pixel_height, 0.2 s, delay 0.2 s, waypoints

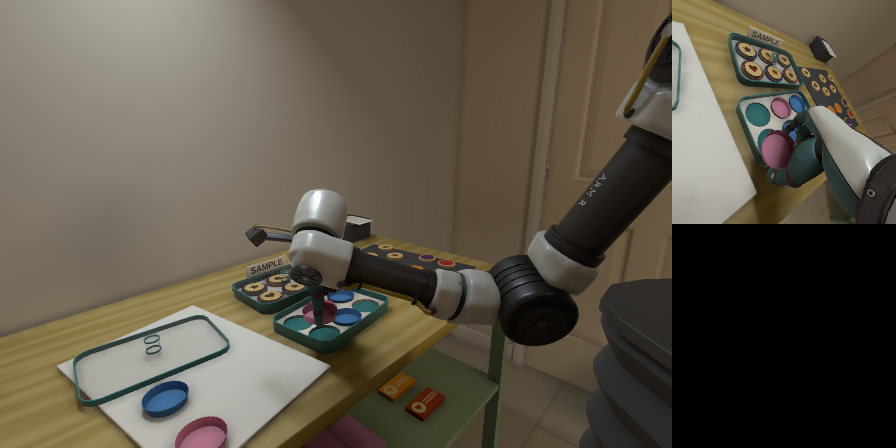R -39 326 618, 0 100 -1, 2 1 100, 40, tips 15 8 124, 15 83 126, 6 43 69, -10 41 61, -22 40 56. Base. Camera 411, -1 26 97, 100 3 0

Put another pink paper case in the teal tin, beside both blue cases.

R336295085500504499485t500505500i500496500m500500500r500500500l500500500 B500500500
